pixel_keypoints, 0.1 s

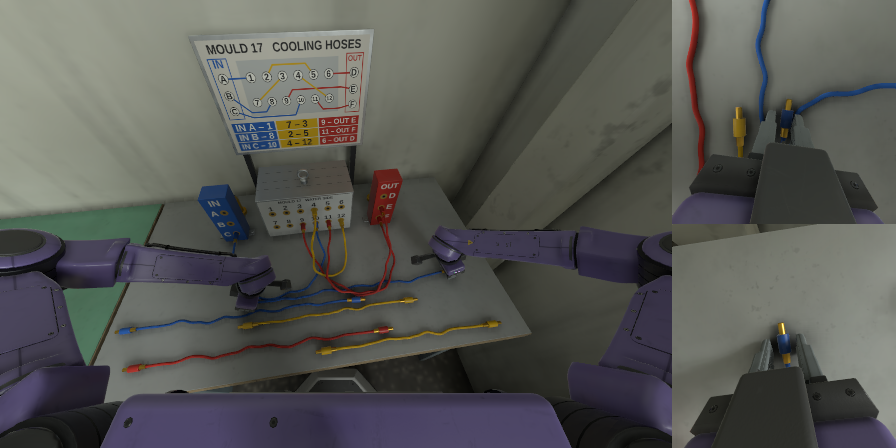R 367 149 735, 38 49 78, 22 77 -60, 34. L -265 230 660, -39 57 72, 0 -79 62, 24. Base. Head 0 52. Camera 1538, 0 -62 -79

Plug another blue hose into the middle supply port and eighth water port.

R610545500606555500614577500 L415596499 B500500500 E501499
